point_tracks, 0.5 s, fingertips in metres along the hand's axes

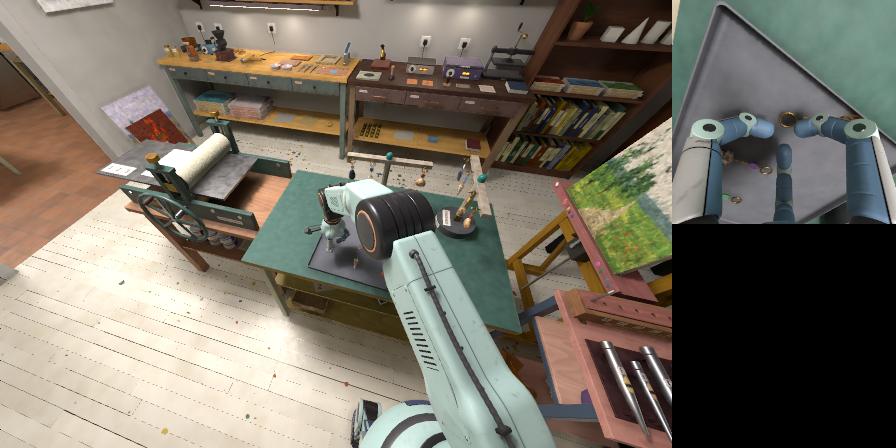R -11 77 884, 0 63 77, 21 -76 62, 25, tips 0 -21 132, 18 10 132, -17 10 133. Base. Camera 767, 0 -64 -77
0: (331.7, 223.4, 0.791)
1: (330.8, 247.3, 0.870)
2: (333.4, 238.1, 0.898)
3 thumb: (0.000, -0.021, 0.132)
4 index: (0.018, 0.010, 0.132)
5 middle: (-0.017, 0.010, 0.133)
base: (0.000, 0.000, 0.000)

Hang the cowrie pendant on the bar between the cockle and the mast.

0: (331.2, 219.8, 0.794)
1: (332.4, 244.1, 0.873)
2: (330.9, 234.8, 0.901)
5 middle: (-0.018, 0.010, 0.132)
